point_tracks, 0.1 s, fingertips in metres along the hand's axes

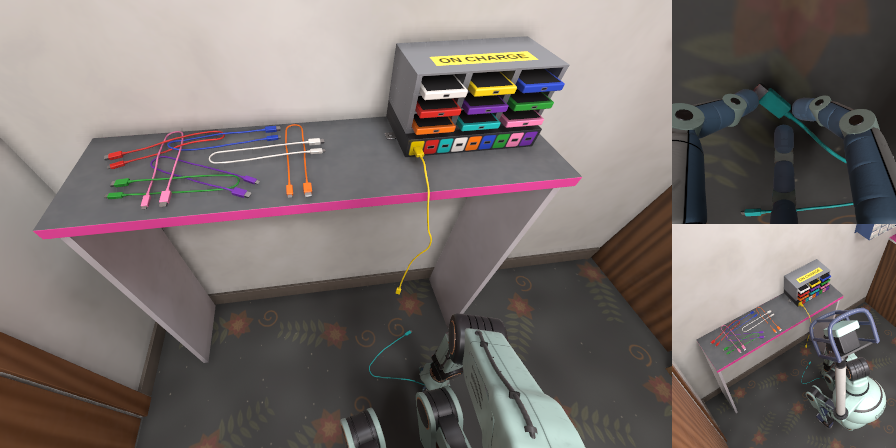R 337 591 1114, -1 65 76, -100 -6 4, 29, tips 0 -33 147, 15 8 147, -15 9 147. Base. Head -15 50. Camera 1253, 0 -64 -77
0: (435.1, 374.7, 1.023)
1: (433.3, 384.1, 1.113)
2: (419.9, 382.9, 1.115)
3 thumb: (0.000, -0.033, 0.147)
4 index: (0.015, 0.008, 0.147)
5 middle: (-0.015, 0.009, 0.147)
base: (0.000, 0.000, 0.000)
head: (-0.263, 0.873)

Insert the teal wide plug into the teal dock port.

0: (434.9, 374.8, 1.025)
1: (433.2, 384.2, 1.115)
2: (419.8, 383.0, 1.117)
3 thumb: (0.000, -0.032, 0.146)
4 index: (0.015, 0.009, 0.147)
